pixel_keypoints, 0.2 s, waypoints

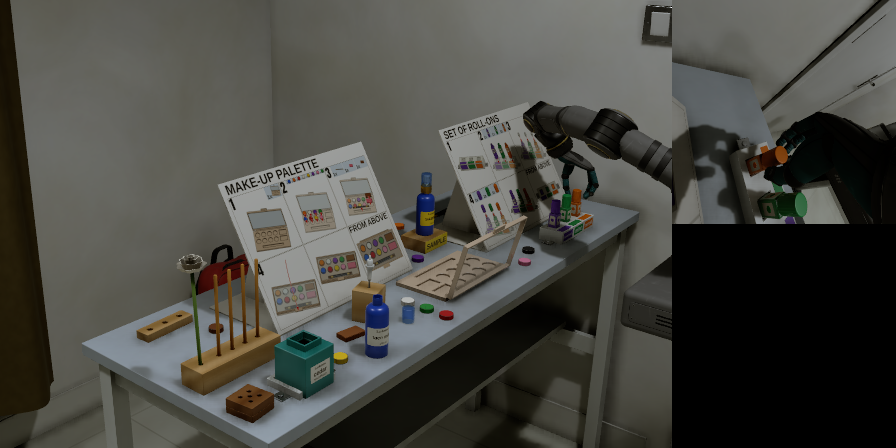R 596 -77 2117, 0 94 33, 99 5 -15, 29, tips 12 18 105, 18 60 106, 4 59 105. Base. Camera 739, 0 -94 -34

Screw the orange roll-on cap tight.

R743382500726452500750453500t500499500i500501500m500502500 B500499500
